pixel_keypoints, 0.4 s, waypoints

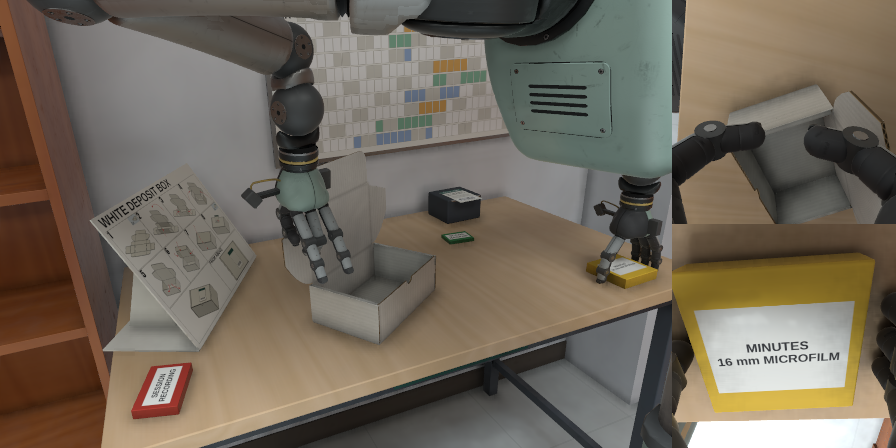R 643 100 1047, 6 93 35, 91 -20 36, 120, tips 0 -70 145, 23 67 147, 0 68 147, -23 68 146. L -57 42 777, -1 89 46, -55 -39 74, 22, tips 0 21 129, 23 -102 129, 0 -19 130, -23 -102 129. Base. Camera 511, -6 -94 -35

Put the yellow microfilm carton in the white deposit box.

R794490500765576503804556498t500507500i500492500m500491500r500490500 L462437500458528503471546498t500500500m500500500r500500501 B500499500
